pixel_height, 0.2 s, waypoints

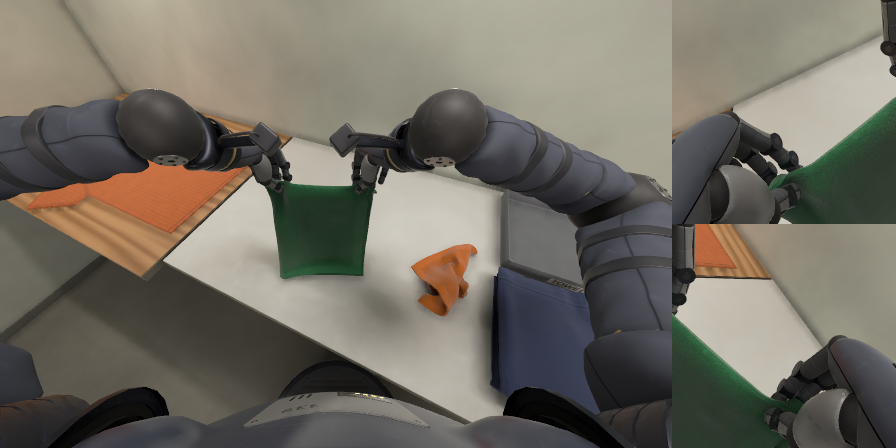R 48 302 332, -15 99 7, -22 -10 97, 0, tips 18 43 123, 19 60 127, 2 55 127, -12 49 122, -28 50 110. L -113 303 335, 15 99 6, -21 10 -97, 0, tips 17 -44 123, 28 -59 126, 3 -57 125, -13 -50 122, -27 -52 109. Base. Head 0 52. Camera 567, 0 78 62, 100 0 0

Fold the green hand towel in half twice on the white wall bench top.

R358182252501501500500t502532482i501475489m502488494r500500500l500500500 L281182251501500500500t502472484i492522490m501509495r500500500l500499500 B500500500 E496500
